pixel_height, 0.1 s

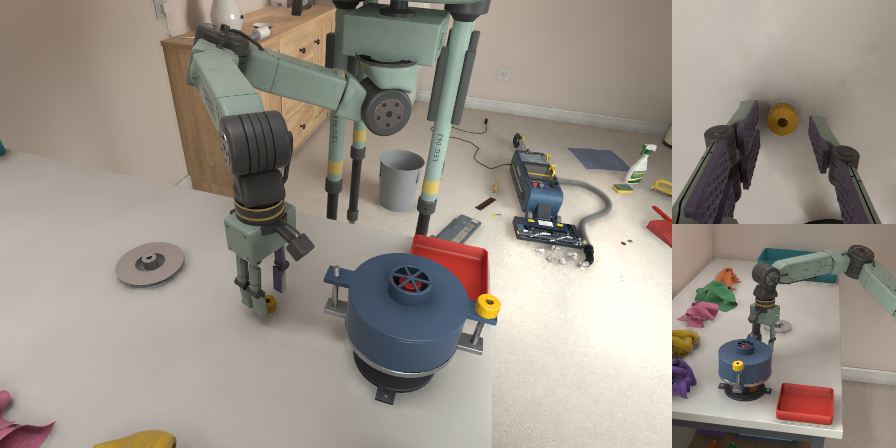R -86 451 433, 0 100 0, 62 0 78, 41. Base. Camera 489, 3 59 80, 100 -4 0

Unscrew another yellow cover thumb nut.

R269264094500546500500 B500500500
